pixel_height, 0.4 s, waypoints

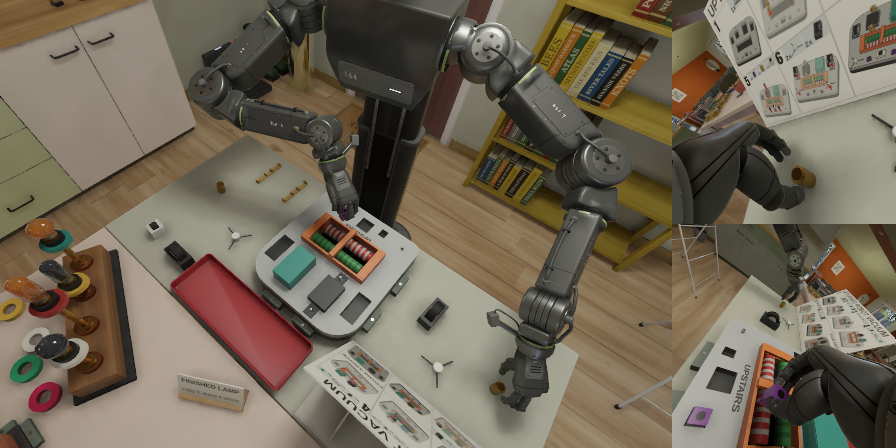R 51 671 514, 0 100 0, 46 0 -89, 13, tips 13 27 104, 20 52 105, 6 53 105, -8 35 48, -18 34 43. L 386 758 133, 0 100 0, 8 0 100, 40, tips 12 -13 104, 20 -66 106, 5 -66 106, -8 -33 56, -18 -33 50. Base. Camera 813, 3 82 57, 100 -4 0

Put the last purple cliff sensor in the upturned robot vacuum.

R378218115500464499487t501512496i499493498m500493497r500500501l500500500 L505384054500500500501t500500500i500500500m500500500r500500500l500500500 B500500500
